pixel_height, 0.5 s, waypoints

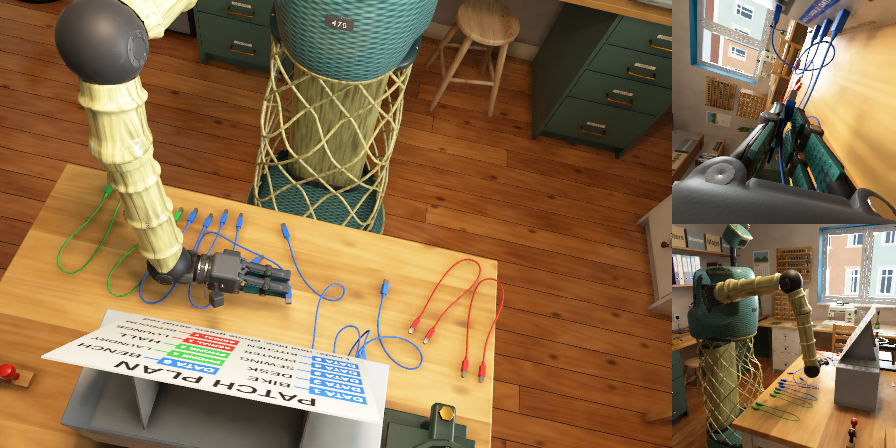R 5 1035 439, 98 16 -7, -16 99 -1, 11. Base. Camera 1146, 10 86 49, 99 -12 0

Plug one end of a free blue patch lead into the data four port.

R282326066500532482495 B500500500
